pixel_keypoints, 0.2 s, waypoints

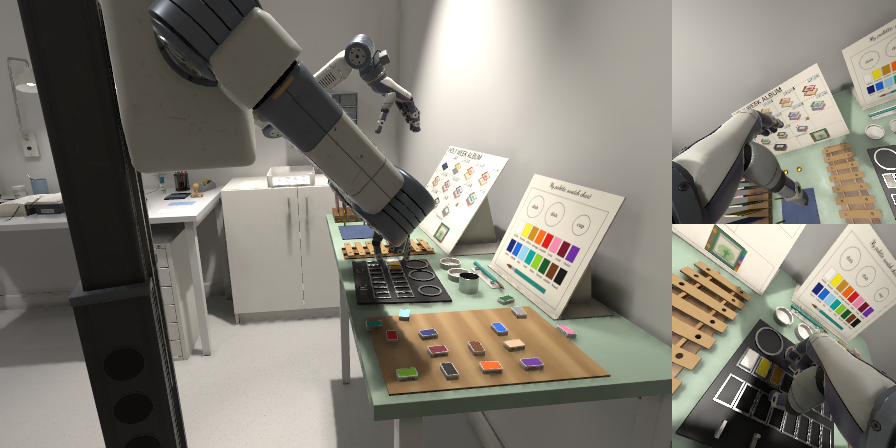R 141 92 973, 3 96 28, 100 -3 -1, 25, tips 15 19 124, 15 74 125, 7 44 68, -10 41 59, -22 41 54. L 170 -262 1076, 3 96 28, -94 12 -32, 96, tips 15 12 123, 21 -106 124, 4 -106 125, -13 -107 122, -28 -104 102. Base. Camera 398, -3 -96 -28

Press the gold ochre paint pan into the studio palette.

R550485501539555501560554501t500499500i500500500m499500505r500500504l501498503 L561287500 B500500500
